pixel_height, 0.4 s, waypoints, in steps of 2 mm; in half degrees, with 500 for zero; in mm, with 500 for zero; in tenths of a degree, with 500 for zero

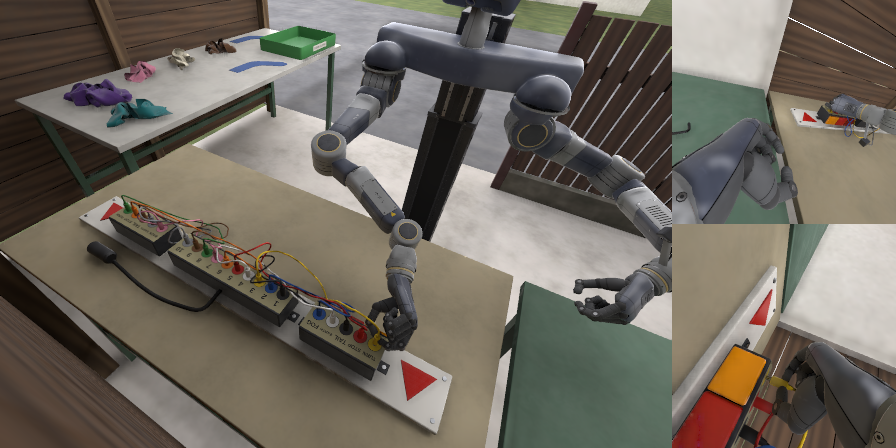R 113 601 284, -73 37 -58, 63 2 -78, 2, tips 19 34 106, 19 56 108, 6 45 63, -10 43 56, -22 41 51. L 553 562 377, -75 57 34, 42 0 91, 11, tips 17 -29 107, 17 -66 108, 7 -43 74, -10 -40 66, -21 -40 59. Base. Camera 1482, 4 70 72, 100 -6 0

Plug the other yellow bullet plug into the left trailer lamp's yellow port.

R373342437508500490498t500505498i501494497m500499501r500500500l500500500 L571297460500500500501t499500499i500500500m500500500l499500500 B500500500
